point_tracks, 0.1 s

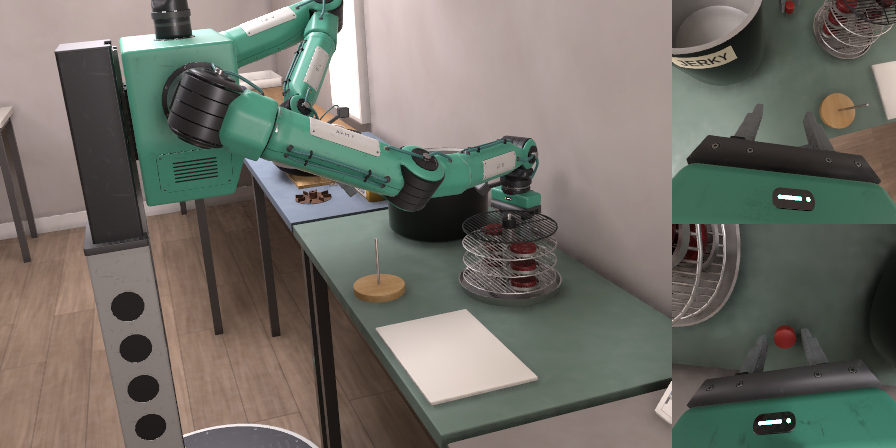R 415 37 1710, 7 94 33, -56 -24 79, 50. L 37 -87 1681, 63 74 22, -9 35 -93, 60. Base. Camera 677, -8 -94 -34
0: (514.8, 189.4, 1.670)
1: (525.7, 242.8, 1.682)
2: (503.0, 235.0, 1.738)
10: (317.5, 144.6, 1.655)
11: (349.8, 190.4, 1.643)
12: (352.3, 179.8, 1.718)
base: (0.000, 0.000, 0.000)

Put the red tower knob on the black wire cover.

0: (514.4, 193.4, 1.674)
1: (519.4, 244.5, 1.701)
2: (508.8, 240.8, 1.727)
10: (317.4, 144.6, 1.654)
11: (349.7, 190.4, 1.643)
12: (352.2, 179.8, 1.718)
